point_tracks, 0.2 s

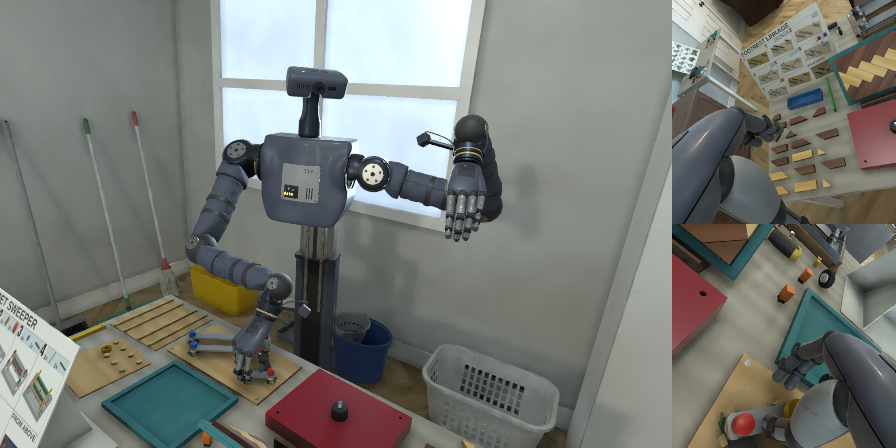R -206 375 996, -7 95 31, -54 23 -81, 31, tips 15 23 124, 24 70 125, 7 69 125, -10 40 66, -21 39 60. L 249 4 852, -6 95 30, 27 -28 92, 96, tips 15 12 123, 21 -106 124, 4 -106 125, -13 -107 122, -28 -104 102. Base. Camera 718, 6 -95 -30
0: (253.6, 330.4, 0.959)
1: (260.5, 366.3, 1.017)
2: (246.1, 377.1, 0.976)
3: (0.015, 0.023, 0.124)
4: (0.024, 0.070, 0.125)
5: (0.007, 0.069, 0.125)
6: (-0.010, 0.040, 0.066)
7: (-0.021, 0.039, 0.060)
10: (459.2, 169.5, 0.816)
11: (450.4, 217.5, 0.906)
12: (450.7, 232.7, 0.799)
13: (0.015, 0.012, 0.123)
14: (0.021, -0.106, 0.124)
15: (0.004, -0.106, 0.125)
16: (-0.013, -0.107, 0.122)
17: (-0.028, -0.104, 0.102)
base: (0.000, 0.000, 0.000)

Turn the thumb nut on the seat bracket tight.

0: (254.0, 325.2, 0.981)
1: (260.6, 360.9, 1.037)
2: (247.0, 370.8, 0.997)
3: (0.016, 0.025, 0.124)
4: (0.023, 0.069, 0.125)
5: (0.007, 0.070, 0.125)
6: (-0.010, 0.040, 0.065)
10: (459.0, 169.5, 0.816)
11: (450.3, 217.5, 0.906)
12: (450.5, 232.7, 0.799)
